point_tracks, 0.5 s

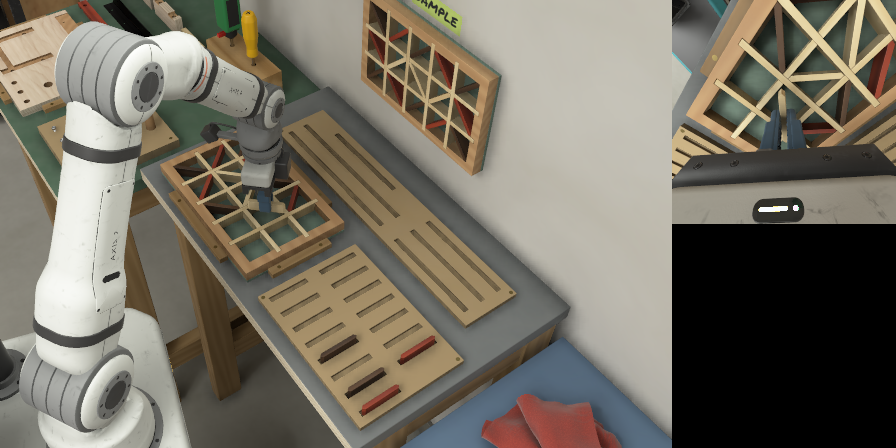R -123 -38 1376, -1 66 75, 15 -74 66, 7. Camera 1049, 0 -66 -75
0: (260.8, 151.2, 1.287)
1: (263.6, 206.7, 1.367)
2: (266.8, 195.7, 1.385)

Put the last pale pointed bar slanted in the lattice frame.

0: (259.4, 151.8, 1.291)
1: (262.7, 205.7, 1.374)
2: (265.3, 197.6, 1.387)
